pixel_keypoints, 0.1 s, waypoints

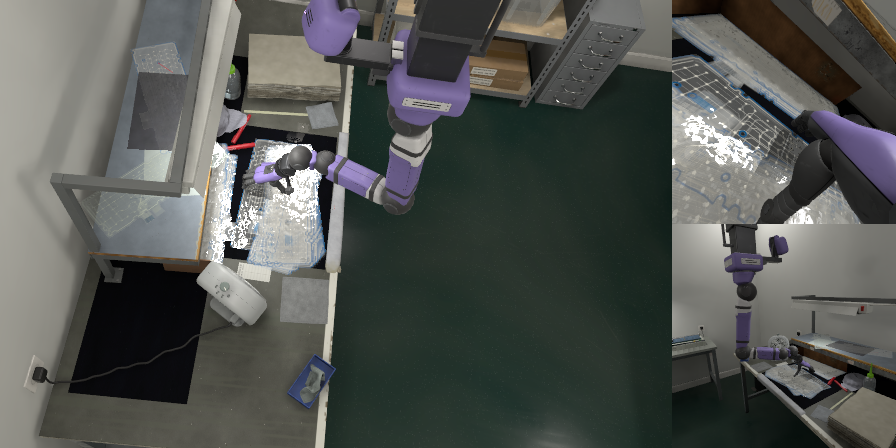R -236 -112 2014, -6 46 88, -99 -15 1, 93, tips 15 -29 111, 21 121 107, 4 123 111, -12 123 107, -30 117 85. Camera 1783, 13 -45 -88

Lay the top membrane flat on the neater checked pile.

R428421502446454502413446502t500500499i500500500m500500500r500500500l500501499
